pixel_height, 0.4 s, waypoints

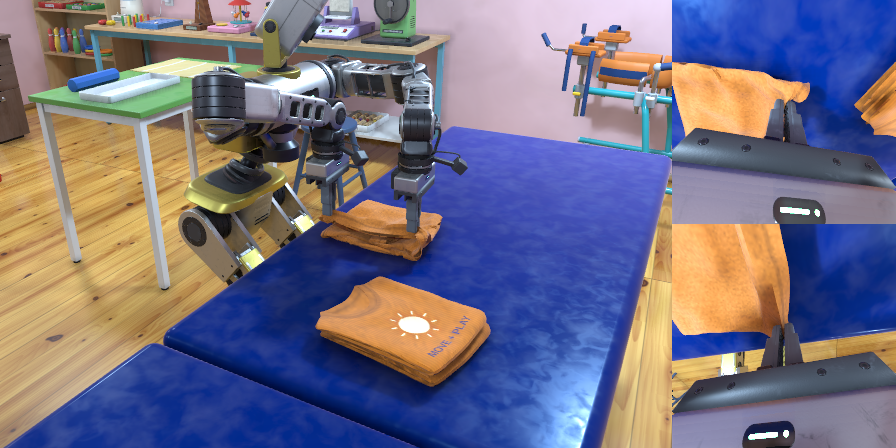R -22 539 1209, 0 100 0, -44 0 -90, 5. L 150 540 1125, 0 100 0, -44 0 -90, 4. Base. Camera 615, -1 43 90, 100 1 0

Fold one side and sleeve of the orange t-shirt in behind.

R330200090500500500501 L415215090500500500501 B500500500
